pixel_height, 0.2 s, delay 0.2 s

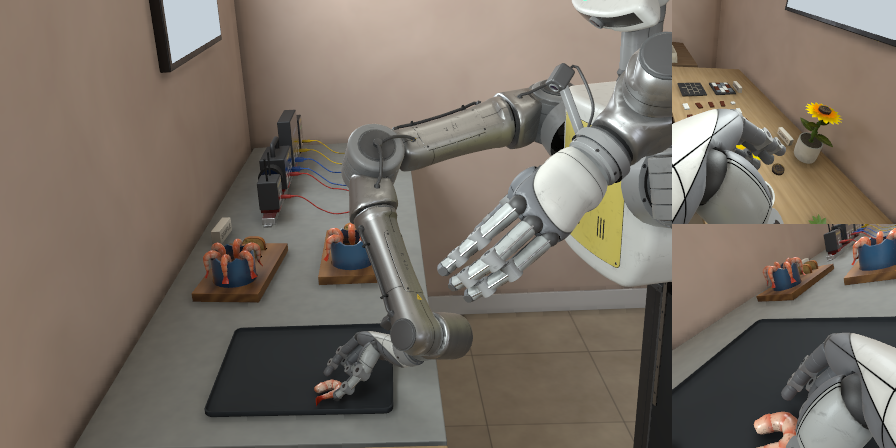R -54 728 1132, -76 63 -16, -19 2 98, 38, tips 12 13 134, 16 88 136, 7 47 80, -11 43 71. L 119 309 720, -70 65 30, 37 -3 93, 104, tips 9 10 133, 25 -112 135, 6 -113 135, -11 -113 131. Camera 756, -3 36 93, 100 7 0

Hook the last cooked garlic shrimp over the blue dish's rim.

R334382022500500500501t500500500i500499500m500500500r500500499 L468245446
